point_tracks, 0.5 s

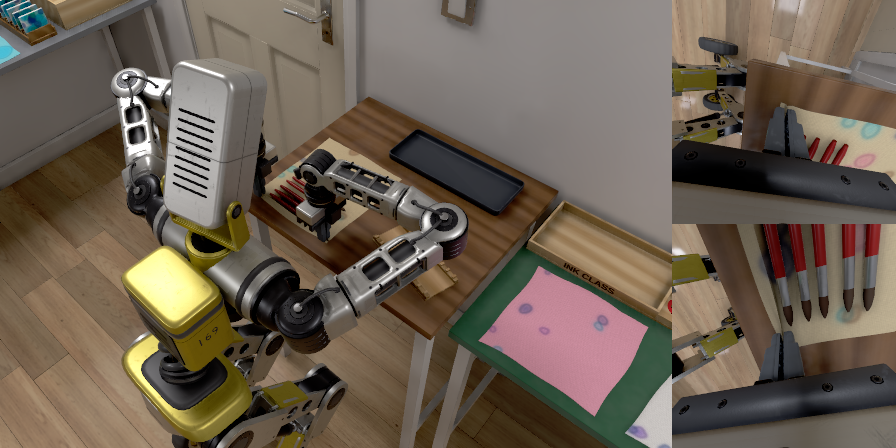R -29 24 1301, 3 66 75, 68 -56 47, 2. L -190 -84 1404, 4 66 75, 68 -57 46, 2. Base. Camera 1004, -3 -66 -75
0: (320.1, 197.3, 1.212)
1: (319.2, 236.3, 1.296)
2: (325.9, 230.8, 1.307)
10: (251.2, 152.9, 1.314)
11: (261.8, 186.8, 1.409)
12: (255.2, 191.6, 1.399)
base: (0.000, 0.000, 0.000)

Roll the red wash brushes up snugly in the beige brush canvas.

0: (321.4, 192.1, 1.202)
1: (319.9, 232.2, 1.286)
2: (327.6, 225.8, 1.298)
10: (251.1, 147.7, 1.307)
11: (262.1, 182.0, 1.402)
12: (254.7, 187.3, 1.391)
